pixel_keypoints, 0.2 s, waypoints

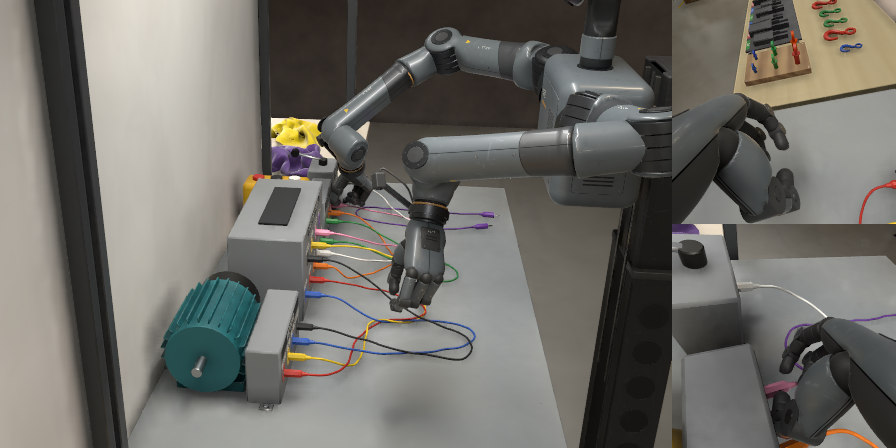R 14 -48 2110, -41 79 46, 69 -7 73, 10, tips 19 28 107, 26 65 109, 6 44 74, -13 40 66. L 94 124 1327, -37 81 46, -18 -55 82, 10, tips 17 -28 108, 26 -65 109, 6 -44 75, -13 -41 67. Base. Camera 847, 1 -92 -40

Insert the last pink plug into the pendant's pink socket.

R538405494514461495524461496t503498500i500500499m500500500r500500500 L588525500555603502560623499t500500500i500500500m500500500r500500500 B500500500
